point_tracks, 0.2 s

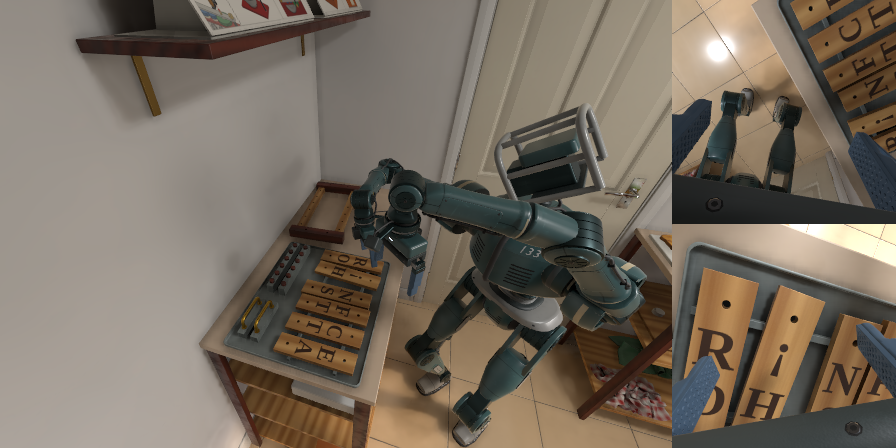R 115 106 1058, 15 89 44, 19 41 -89, 110. L 130 106 676, 1 80 60, -49 -52 70, 110. Base. Camera 854, -1 -80 -60
0: (364.2, 223.0, 1.005)
1: (362.9, 244.7, 1.116)
2: (373.6, 263.4, 1.000)
10: (399.9, 228.4, 0.604)
11: (376.4, 253.4, 0.721)
12: (412.9, 290.5, 0.631)
base: (0.000, 0.000, 0.000)

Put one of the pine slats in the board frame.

0: (366.8, 228.5, 0.994)
1: (366.8, 247.9, 1.109)
2: (371.9, 269.8, 0.995)
10: (400.0, 228.2, 0.604)
11: (376.5, 253.2, 0.722)
12: (413.0, 290.3, 0.631)
